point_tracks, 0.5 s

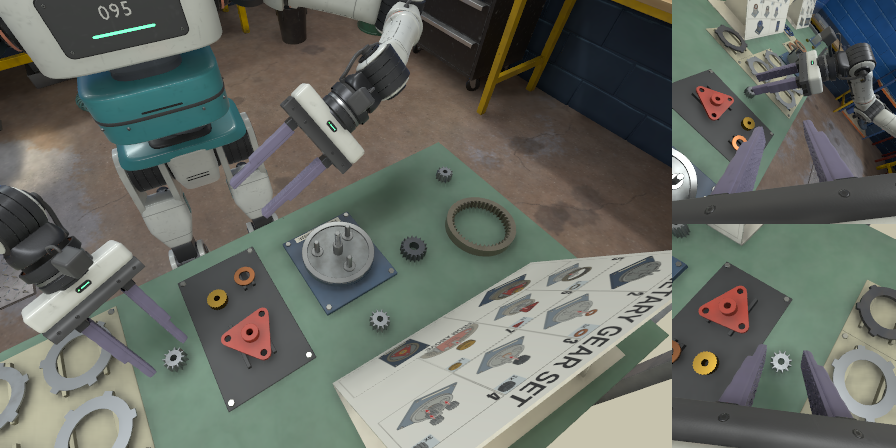R -257 187 536, 45 74 50, -57 67 -48, 48. L -123 -44 544, -74 67 8, -64 -64 -42, 53. Camera 591, -2 -59 -81
0: (98.2, 297.6, 0.476)
1: (178.9, 330.9, 0.553)
2: (142.3, 369.3, 0.520)
10: (311.6, 138.3, 0.534)
11: (234.8, 176.7, 0.528)
12: (270.4, 209.8, 0.559)

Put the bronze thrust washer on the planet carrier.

0: (98.0, 297.8, 0.476)
1: (178.8, 330.9, 0.553)
2: (142.3, 369.4, 0.520)
10: (271.4, 172.4, 0.530)
11: (211.3, 219.6, 0.564)
12: (253.4, 239.2, 0.593)
